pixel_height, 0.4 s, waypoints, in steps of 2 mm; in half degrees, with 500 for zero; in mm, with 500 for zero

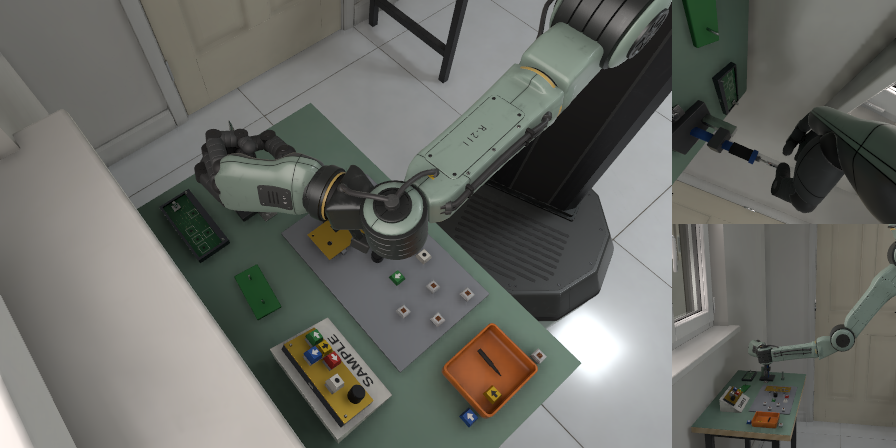R -144 522 413, -38 21 90, -92 -8 -37, 5, tips 22 39 129, 24 74 131, 8 52 89, -13 49 80. Camera 1492, -1 88 48, 100 2 0

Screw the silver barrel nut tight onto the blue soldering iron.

R234133511457497482501t500500500m500500499r500500499
